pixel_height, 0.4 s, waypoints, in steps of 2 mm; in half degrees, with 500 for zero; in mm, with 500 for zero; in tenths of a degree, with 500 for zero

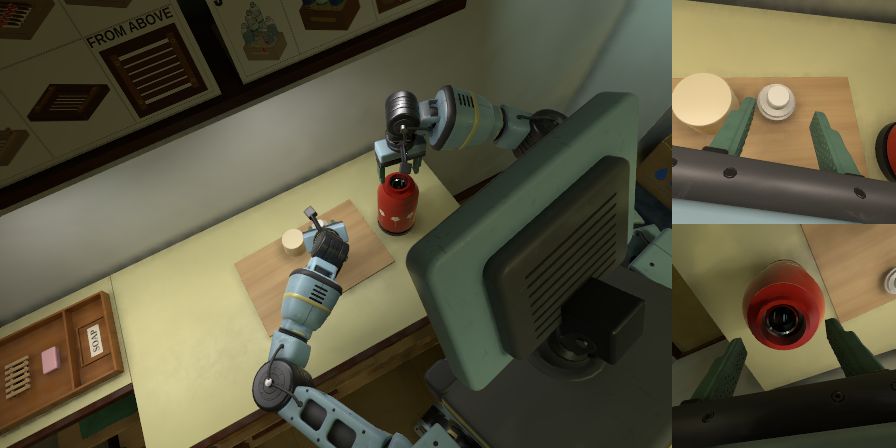R 78 803 578, 1 100 0, -96 1 -26, 80. L -139 946 508, -20 71 68, 96 1 27, 56. Base. Camera 1853, -9 87 48, 99 10 0

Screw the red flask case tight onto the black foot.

R398172525500500500500 L320228449500499499500 B500500500
